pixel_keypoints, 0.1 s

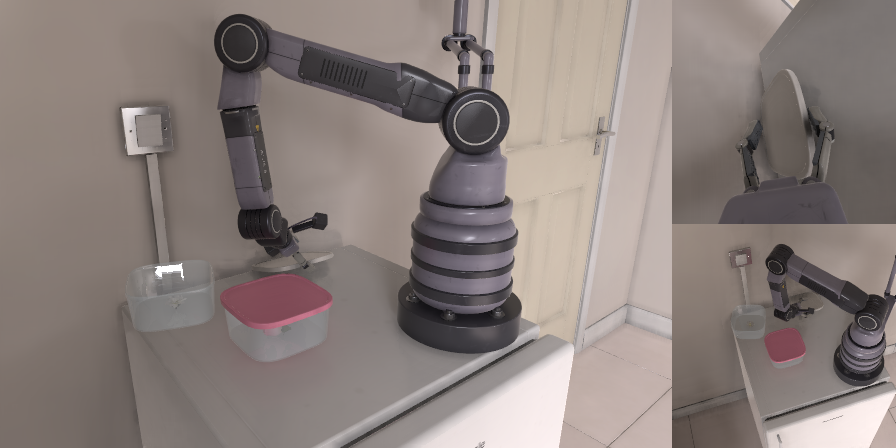R -71 61 1013, 29 32 90, 49 76 -43, 59. Camera 1268, -1 -95 -30

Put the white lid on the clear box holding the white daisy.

R442515499458524495472558504
